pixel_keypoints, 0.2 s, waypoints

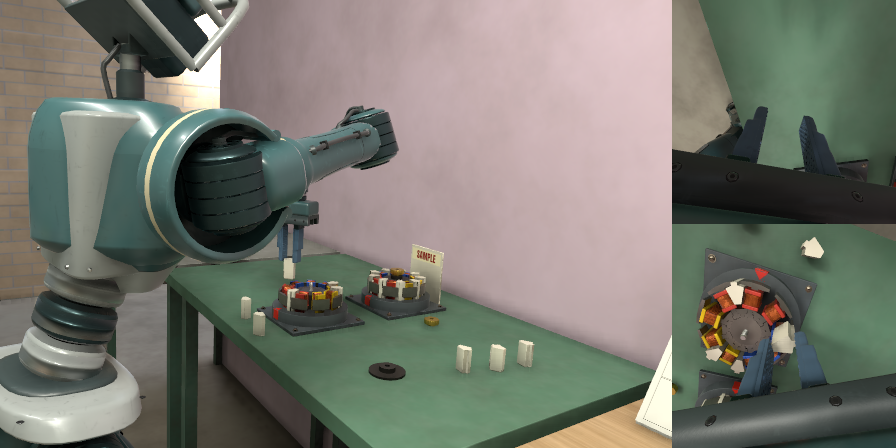R -99 68 1177, -4 99 17, -88 -11 46, 24. L -262 29 1347, -5 99 16, 99 2 17, 35. Base. Camera 1206, 5 -99 -16

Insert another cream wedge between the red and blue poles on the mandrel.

R455466501458550505450548496 L394443500404516499382516500 B500500500
